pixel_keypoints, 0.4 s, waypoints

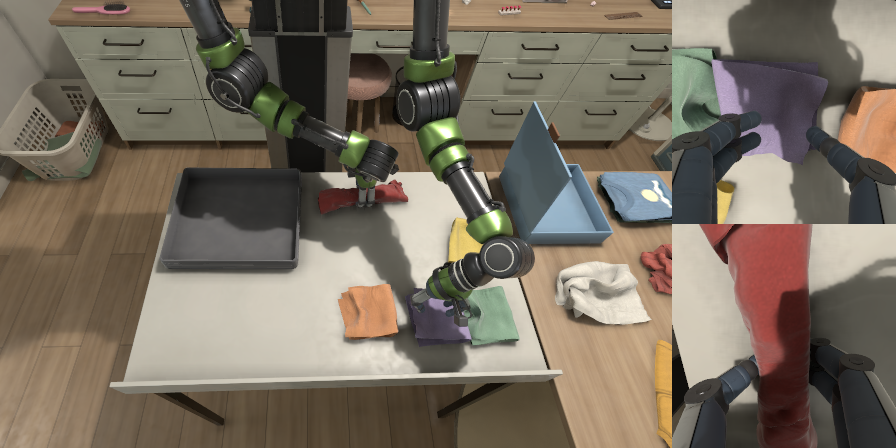R 72 -74 1071, -3 55 83, 19 82 -54, 18, tips 0 -21 146, 12 15 148, -12 13 148. L 222 186 851, -3 57 82, -100 1 -4, 43, tips 0 31 146, 12 -30 147, -12 -30 147. Base. Camera 868, 3 -55 -83

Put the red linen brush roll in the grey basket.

R529417501524455497525463505t500512496i500489497m500489496 L613587500582623498613623499t500500500i500500500m500500500 B500500500
